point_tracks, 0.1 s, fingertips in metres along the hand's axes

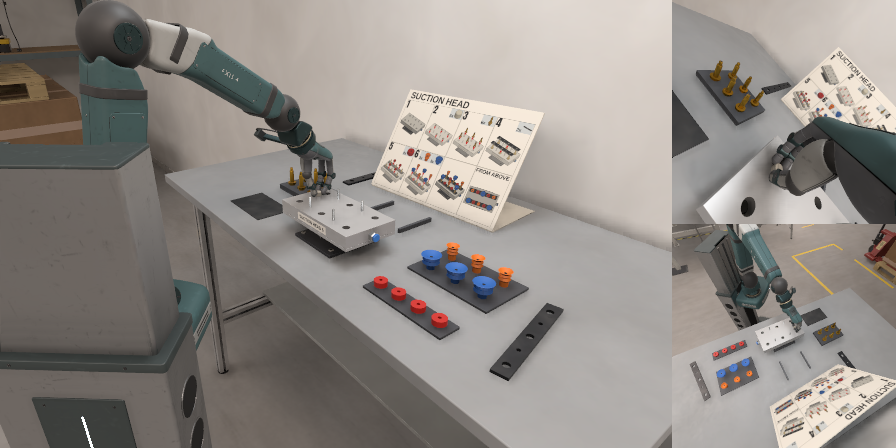R -45 -83 1154, 1 90 43, 67 -32 67, 7, tips 15 36 124, 24 58 125, 6 59 125. Base. Camera 511, -1 -90 -43
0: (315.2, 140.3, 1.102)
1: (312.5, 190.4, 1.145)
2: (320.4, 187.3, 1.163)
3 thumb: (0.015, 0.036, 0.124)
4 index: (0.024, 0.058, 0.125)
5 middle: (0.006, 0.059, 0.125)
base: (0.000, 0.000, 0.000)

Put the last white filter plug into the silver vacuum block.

0: (315.2, 140.3, 1.102)
1: (312.6, 190.4, 1.145)
2: (320.3, 187.3, 1.163)
3 thumb: (0.016, 0.035, 0.124)
